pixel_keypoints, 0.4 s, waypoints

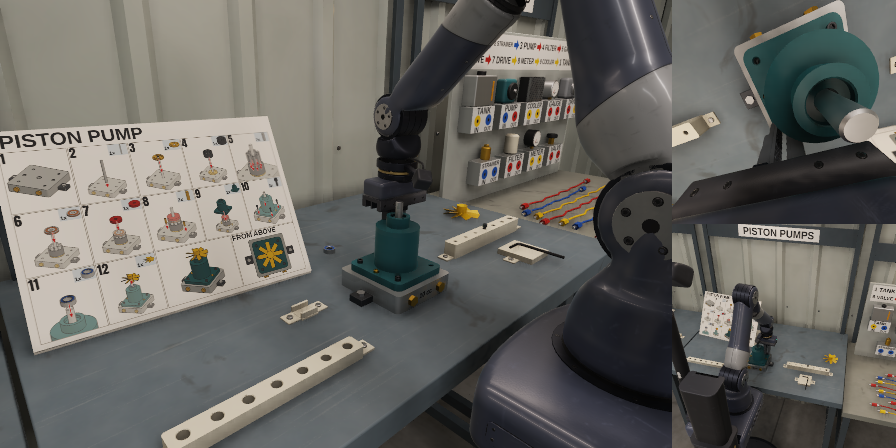R 102 33 776, -1 94 34, -79 20 -58, 9. Base. Camera 352, 1 -94 -34

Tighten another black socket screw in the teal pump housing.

R561428501562526488551524514 B500500500
